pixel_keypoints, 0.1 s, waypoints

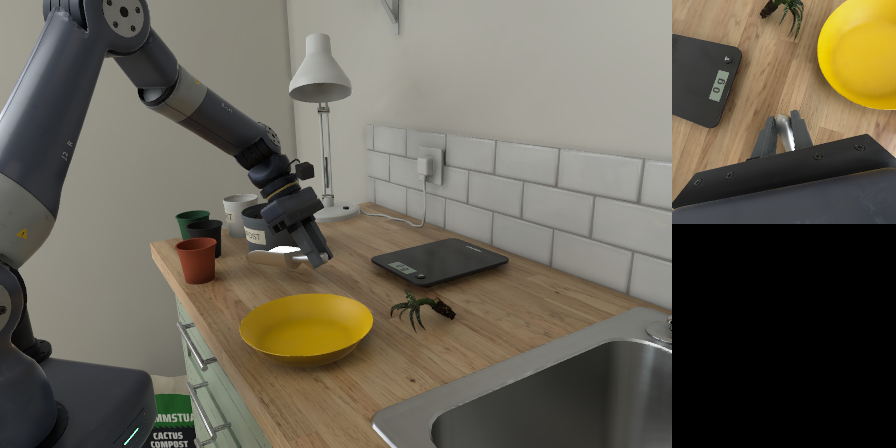R -26 58 913, 51 86 -1, -49 28 -83, 22. Camera 377, -5 -96 -28

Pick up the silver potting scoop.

R450462500487547491481553511
